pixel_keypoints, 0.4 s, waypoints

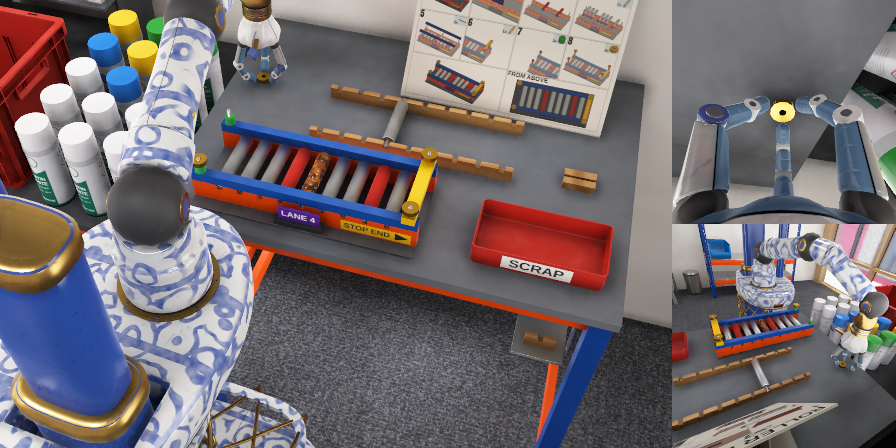R -160 -328 1697, 0 67 74, -84 -41 37, 34, tips 0 -27 146, 21 12 146, -22 11 145. Base. Camera 1077, -1 -66 -75

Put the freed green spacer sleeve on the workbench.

R416185468431267467410250472t500499501i502502501m498502501 B500500500
